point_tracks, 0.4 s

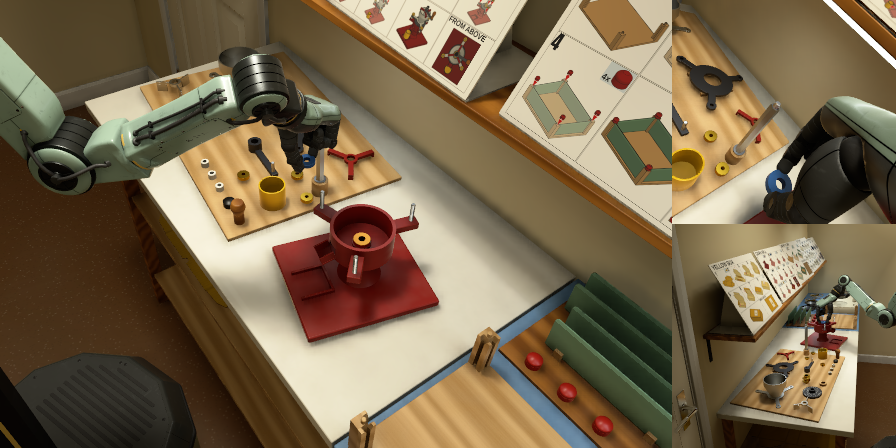R -54 -122 1070, -1 67 74, 56 -61 56, 12, tips 20 34 149, 21 78 150, 8 53 76, -14 51 68. Base. Camera 885, 3 -70 -71
0: (303.4, 101.2, 0.980)
1: (300.0, 160.6, 1.061)
2: (310.5, 150.9, 1.078)
3: (0.020, 0.034, 0.149)
4: (0.021, 0.078, 0.150)
5: (0.008, 0.053, 0.076)
6: (-0.014, 0.051, 0.068)
base: (0.000, 0.000, 0.000)

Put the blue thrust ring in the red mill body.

0: (344.1, 128.8, 0.935)
1: (339.5, 186.9, 1.018)
2: (346.0, 180.3, 1.029)
3: (0.021, 0.044, 0.146)
4: (0.022, 0.067, 0.147)
6: (-0.014, 0.051, 0.067)
